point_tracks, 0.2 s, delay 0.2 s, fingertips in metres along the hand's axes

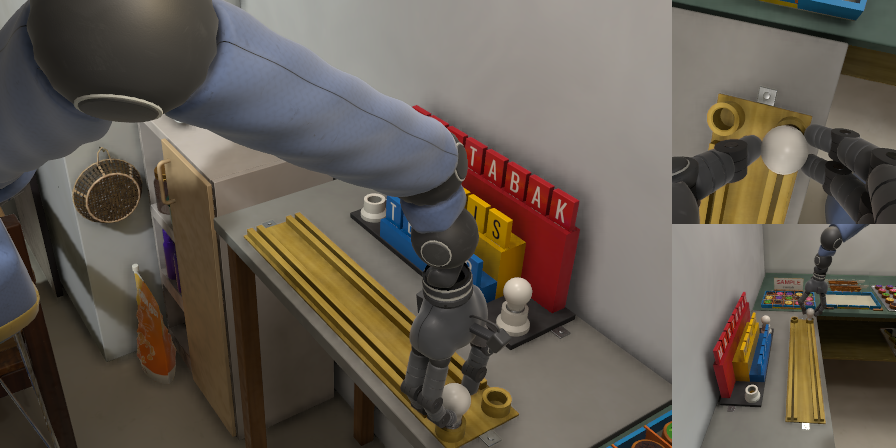R 157 227 1071, 13 81 57, -74 46 -49, 36, tips 0 -31 177, 15 28 178, -15 27 179. Camera 841, 0 -84 -54
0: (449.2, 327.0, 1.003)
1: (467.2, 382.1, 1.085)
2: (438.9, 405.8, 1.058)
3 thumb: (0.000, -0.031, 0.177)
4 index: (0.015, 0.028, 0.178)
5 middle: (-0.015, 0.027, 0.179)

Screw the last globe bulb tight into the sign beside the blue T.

0: (435.9, 271.8, 1.012)
1: (450.7, 334.1, 1.089)
2: (431.0, 349.6, 1.070)
3 thumb: (0.000, -0.019, 0.173)
4 index: (0.015, 0.019, 0.175)
5 middle: (-0.015, 0.017, 0.176)
